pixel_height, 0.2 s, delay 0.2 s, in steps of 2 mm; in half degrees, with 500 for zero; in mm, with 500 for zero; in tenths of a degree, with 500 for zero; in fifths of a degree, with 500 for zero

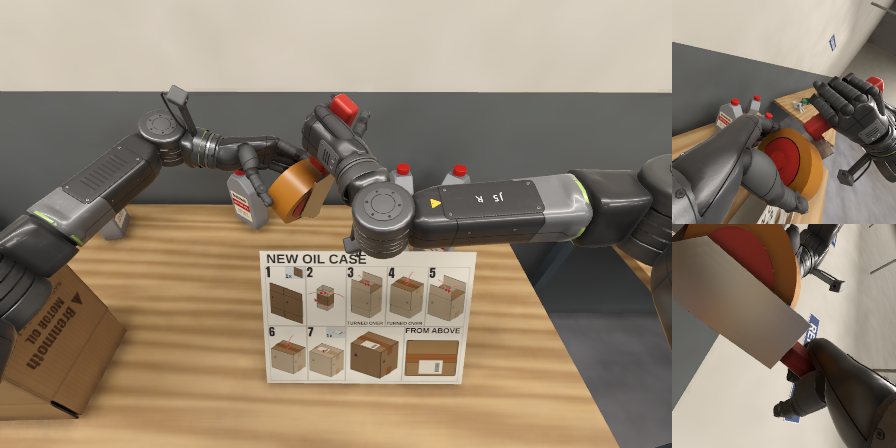R 10 219 477, 29 -9 95, -94 -22 27, 11, tips 3 14 126, 19 41 66, 4 40 65, -10 34 62, -20 33 60. L -73 315 433, 71 40 -58, -65 4 -76, 96, tips 14 11 123, 20 -106 124, 3 -104 126, -13 -102 123, -28 -98 106. Base. Head 0 43. Camera 1479, 0 69 72, 100 0 0

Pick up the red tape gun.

R340116630500500502489t500507500i501502494m500502493r499502493l501503494 L294182582500501500497t501502500i500499500m500499500r500499500l500499499 B500500500 E499500
